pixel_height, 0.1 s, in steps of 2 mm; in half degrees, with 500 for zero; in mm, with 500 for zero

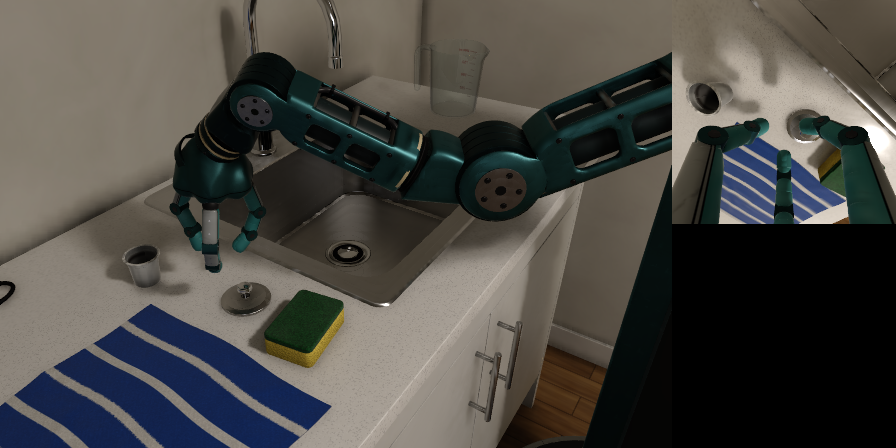R -170 435 623, -11 99 1, 89 10 -45, 42, tips 0 -29 152, 25 15 152, -25 15 152. Camera 1420, -2 54 84, 100 3 0

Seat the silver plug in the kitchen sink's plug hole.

R230256489501498500501t500499500i500500500m500500500
